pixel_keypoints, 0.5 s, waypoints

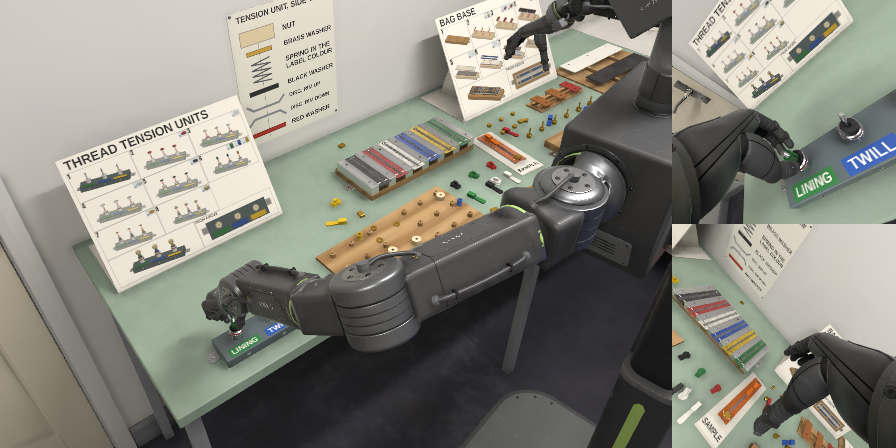R 445 -381 1394, 4 76 65, -72 -43 54, 81, tips 13 -10 103, 18 89 104, 3 90 105, -11 90 102, -24 88 86. L -192 182 1125, 3 75 66, 69 46 -56, 17, tips 13 -24 105, 20 -54 105, 6 -53 105, -9 -33 53, -19 -34 48. Base. Camera 933, -4 -76 -65

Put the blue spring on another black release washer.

R697180500708265500669247500 L411533499426611497412593501t500501500i500498500m500498500r500499502l500500501 B500500500
